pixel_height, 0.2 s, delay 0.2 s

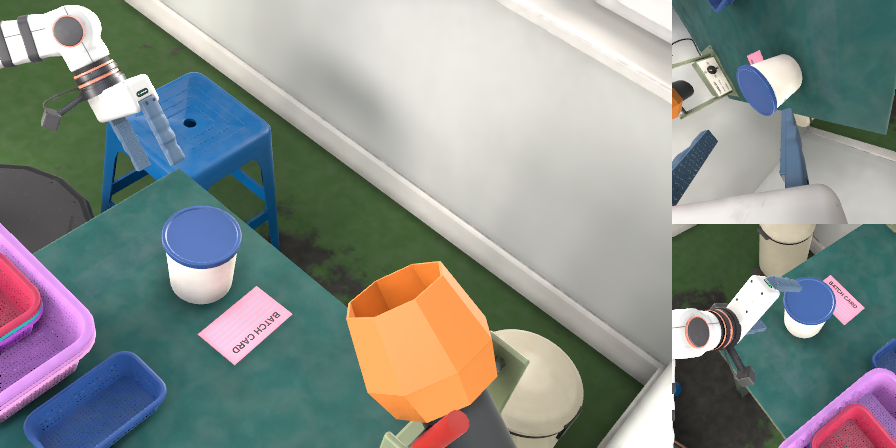R -175 899 892, 50 74 -46, -54 68 50, 95. Camera 1059, 10 74 66, 99 -13 0

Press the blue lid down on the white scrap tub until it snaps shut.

R142161158501500501500
